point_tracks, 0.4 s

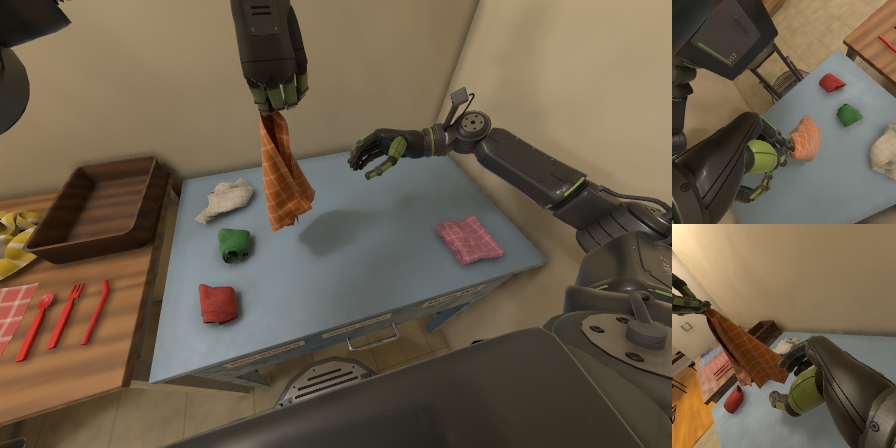R 56 -123 499, -73 68 -1, -61 -65 45, 38, tips 15 20 124, 21 73 126, 4 73 125, -12 73 122, -28 75 109. L -103 -188 359, -11 18 98, -20 -97 16, 0, tips 15 -54 121, 24 -55 127, 5 -40 121, -12 -47 122, -28 -49 110. Base. Head -15 52. Camera 1373, 0 -61 -79
0: (401.7, 127.9, 0.500)
1: (370.1, 173.3, 0.486)
2: (352.2, 158.6, 0.512)
3: (0.015, 0.020, 0.124)
4: (0.021, 0.073, 0.126)
5: (0.004, 0.073, 0.125)
6: (-0.012, 0.073, 0.122)
7: (-0.028, 0.075, 0.109)
10: (249.3, 21.8, 0.242)
11: (267.6, 95.9, 0.361)
12: (269.6, 107.3, 0.358)
13: (0.015, -0.054, 0.121)
14: (0.024, -0.055, 0.127)
15: (0.005, -0.040, 0.121)
16: (-0.012, -0.047, 0.122)
17: (-0.028, -0.049, 0.110)
base: (0.000, 0.000, 0.000)
head: (-0.263, 0.909)

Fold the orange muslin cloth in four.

0: (406.7, 147.5, 0.522)
1: (367.3, 180.7, 0.499)
2: (354.2, 164.7, 0.530)
5: (0.004, 0.074, 0.125)
7: (-0.027, 0.076, 0.109)
10: (249.4, 21.9, 0.242)
11: (267.7, 95.9, 0.361)
12: (269.7, 107.3, 0.358)
13: (0.021, -0.085, 0.099)
14: (0.018, -0.024, 0.112)
15: (0.006, -0.036, 0.118)
17: (-0.028, -0.050, 0.110)
head: (-0.265, 0.909)
